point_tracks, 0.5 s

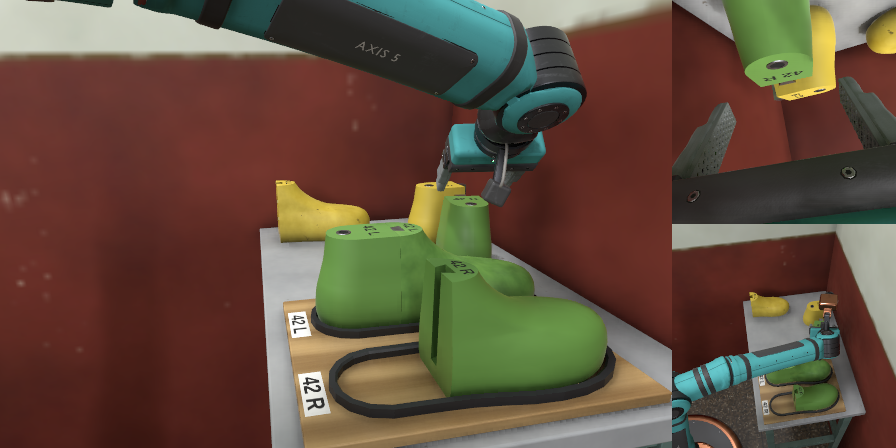R 207 -64 650, 3 36 93, -100 2 3, 85. Camera 269, -2 -96 -28
0: (498.2, 136.9, 0.538)
1: (508.0, 179.9, 0.648)
2: (437.4, 181.2, 0.651)

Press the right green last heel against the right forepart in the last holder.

0: (490.6, 164.9, 0.565)
1: (501.2, 201.6, 0.676)
2: (433.5, 202.7, 0.679)
